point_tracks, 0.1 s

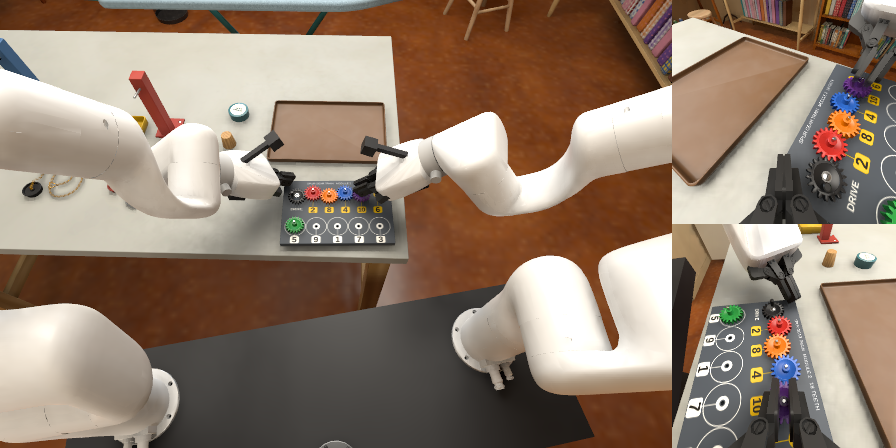R 64 -80 762, -72 25 65, 13 -87 48, 9. L -115 -99 794, 66 -3 75, 51 75 -42, 0. Camera 689, 0 -49 -87
0: (414.1, 164.8, 0.685)
1: (364.5, 190.5, 0.756)
2: (365.7, 179.4, 0.769)
10: (235.6, 173.7, 0.704)
11: (284.7, 181.0, 0.790)
12: (280.6, 174.6, 0.798)

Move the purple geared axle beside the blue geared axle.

0: (413.8, 165.7, 0.688)
1: (364.5, 189.6, 0.760)
2: (365.4, 181.9, 0.770)
10: (236.0, 174.5, 0.705)
11: (284.9, 181.9, 0.792)
12: (280.8, 175.6, 0.800)
